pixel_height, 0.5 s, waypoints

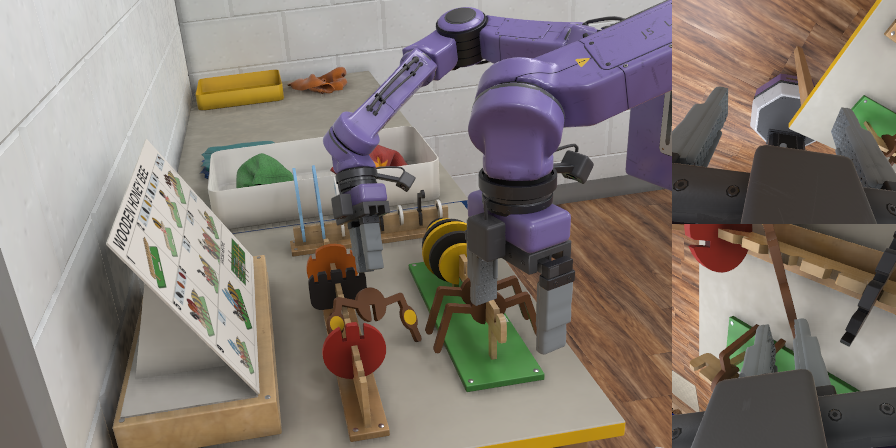R 1 551 1014, 6 83 -55, -51 50 70, 20. L 142 400 607, 0 100 0, -43 0 90, 94. Base. Camera 688, -4 42 90, 100 10 0

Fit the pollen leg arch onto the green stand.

R365277114491494502500 L515312288 B500500500
